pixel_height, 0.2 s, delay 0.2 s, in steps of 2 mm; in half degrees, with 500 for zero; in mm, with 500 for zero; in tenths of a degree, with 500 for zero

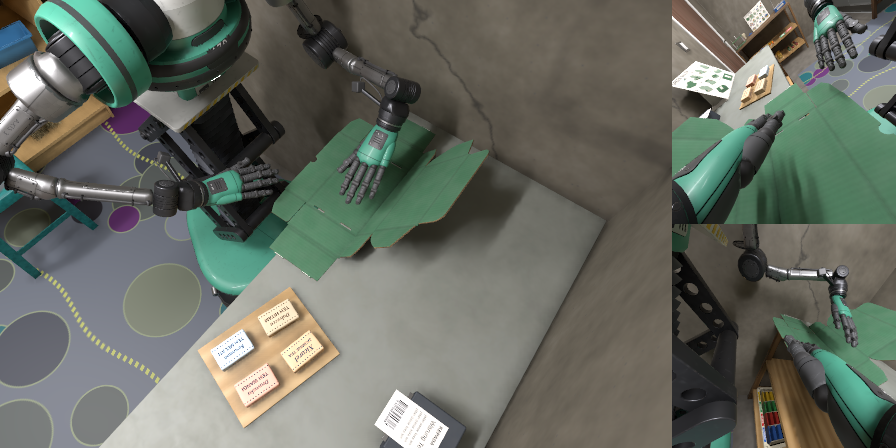R -238 936 607, 17 92 35, 88 -30 35, 28, tips 54 105 74, 27 141 101, 4 153 102, -18 145 97, -40 121 88. L 83 888 628, -1 100 0, 53 1 85, 29, tips 56 -104 74, 27 -143 97, 4 -153 102, -18 -145 98, -40 -123 85. Base. Camera 1755, 1 88 48, 100 -1 0

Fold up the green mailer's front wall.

R239188409500500500501t502499500i500503496m500500500r500499500l499503496 L365171433500500500550t488596552i494536527m500537522r504529521l509514514 B500500500
